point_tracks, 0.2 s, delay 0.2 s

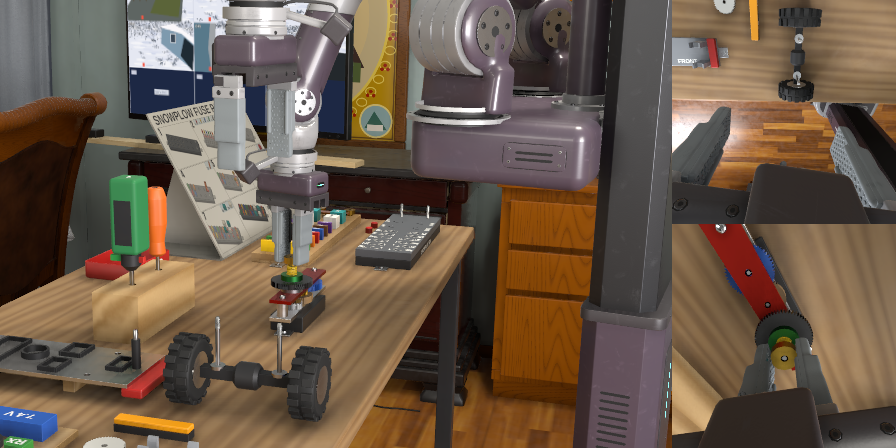R -64 44 1391, -2 98 22, 84 13 -53, 22. L -85 -77 1023, -2 98 22, 42 -19 89, 94. Base. Camera 461, 2 -98 -22
0: (291.6, 171.6, 1.365)
1: (279.0, 250.9, 1.402)
2: (302.8, 255.2, 1.379)
10: (255.5, 36.6, 0.997)
11: (280.8, 144.3, 1.073)
12: (227.8, 157.8, 0.973)
base: (0.000, 0.000, 0.000)

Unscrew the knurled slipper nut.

0: (291.4, 171.5, 1.365)
1: (284.5, 252.2, 1.394)
2: (297.1, 253.7, 1.387)
10: (255.6, 36.6, 0.997)
11: (280.9, 144.3, 1.074)
12: (227.9, 157.7, 0.973)
